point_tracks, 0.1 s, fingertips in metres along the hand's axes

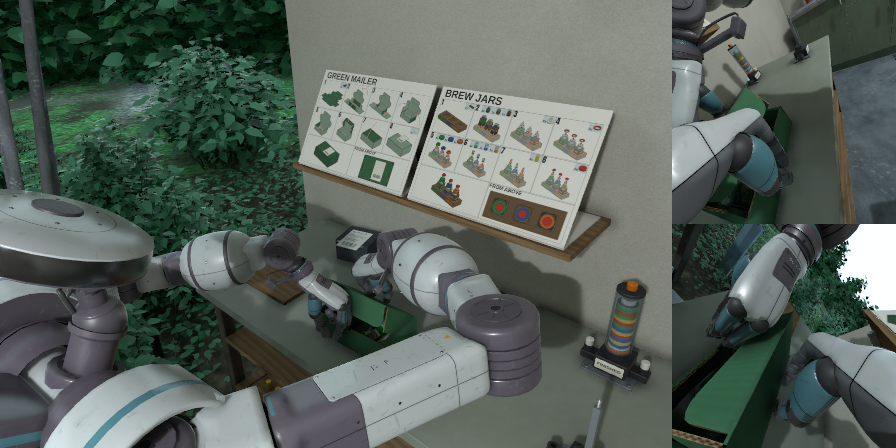R 114 184 1388, 32 68 67, -73 -28 63, 12, tips 22 35 153, 23 81 155, 9 54 93. L -13 275 1335, 4 89 44, -97 -6 22, 0, tips 21 -44 153, 24 -71 155, 8 -54 93. Camera 918, -7 -88 -46
0: (365.7, 264.6, 1.308)
1: (383.0, 295.2, 1.377)
2: (373.6, 290.8, 1.398)
3 thumb: (0.022, 0.035, 0.153)
4 index: (0.023, 0.081, 0.155)
5 middle: (0.009, 0.054, 0.093)
10: (327.6, 291.7, 1.282)
11: (326.2, 330.8, 1.337)
12: (333.8, 331.7, 1.333)
13 thumb: (0.021, -0.044, 0.153)
14 index: (0.024, -0.071, 0.155)
15 middle: (0.008, -0.054, 0.093)

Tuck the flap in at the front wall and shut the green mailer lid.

0: (364.3, 261.5, 1.300)
1: (379.7, 295.0, 1.366)
2: (370.4, 290.7, 1.386)
3 thumb: (0.021, 0.035, 0.153)
10: (327.7, 291.9, 1.282)
11: (326.1, 331.1, 1.338)
12: (333.8, 332.0, 1.333)
15 middle: (0.009, -0.055, 0.093)
